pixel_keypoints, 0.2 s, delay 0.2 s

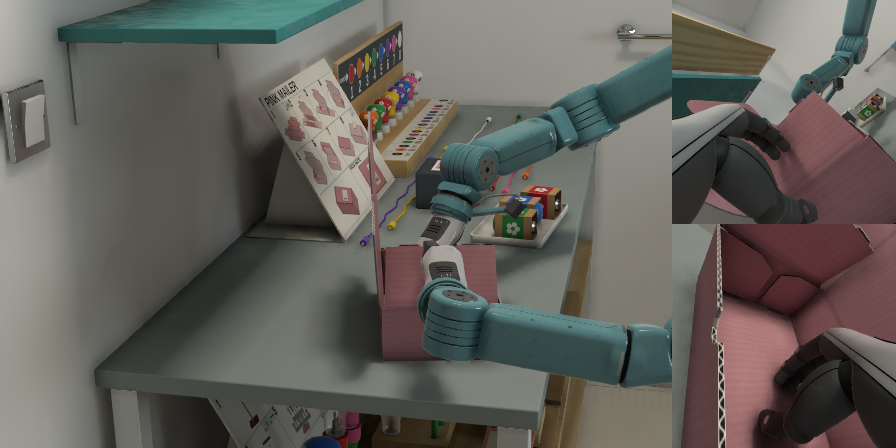R 147 126 1678, 2 95 31, -68 24 -70, 33, tips 16 23 124, 21 71 125, 4 73 125. L 137 95 1483, -3 40 92, 6 91 -40, 61, tips 15 -8 124, 21 -85 126, 4 -85 125. Base. Camera 653, -3 -95 -30

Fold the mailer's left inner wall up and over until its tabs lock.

R598522503609626504586643502t500499501i500506501m501501500 L600538536597643526592559532t500501500i500500500m500500500 B500500500
